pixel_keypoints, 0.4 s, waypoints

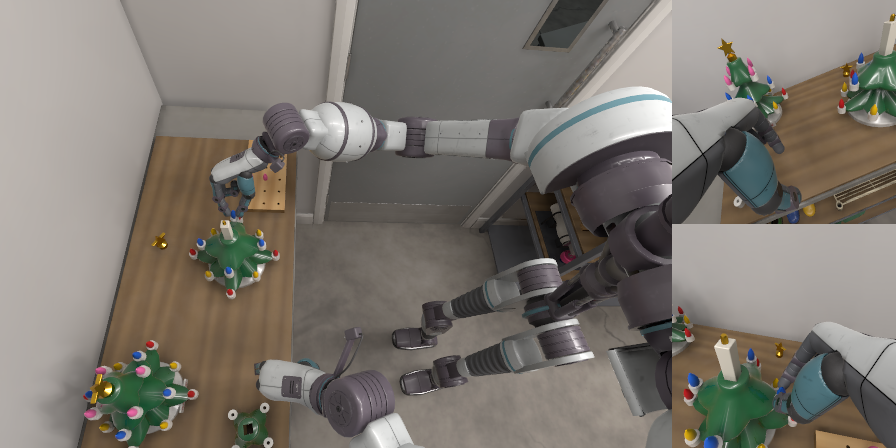R -253 -35 931, -13 78 61, -99 -13 -5, 0, tips 21 43 153, 24 72 155, 9 56 78. L -103 299 783, -11 23 97, 99 2 11, 35, tips 21 -20 153, 21 -97 155, 8 -54 93. Base. Camera 995, 10 -45 -88

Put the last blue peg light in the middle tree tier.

R395417509400480508395480508t503512496i501489497m500500500 L448727500461713500437714500t500500500i500500500m500500499
